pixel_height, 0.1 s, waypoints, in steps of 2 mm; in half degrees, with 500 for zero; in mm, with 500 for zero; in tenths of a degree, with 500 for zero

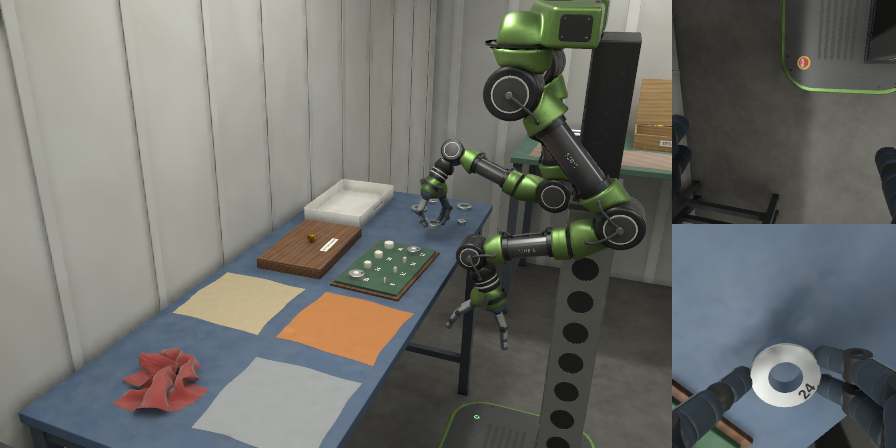R 311 768 1902, 3 100 2, 91 -3 41, 41, tips 0 -30 145, 12 29 146, -12 29 146. L 362 886 1411, -15 98 14, 86 20 -46, 126, tips 0 75 145, 12 -74 147, -12 -74 147. Base. Camera 1690, 0 38 93, 100 1 0

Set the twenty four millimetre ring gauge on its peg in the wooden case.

R426216473500498500485t500512497i500490498m500490498 L476332402 B500500500
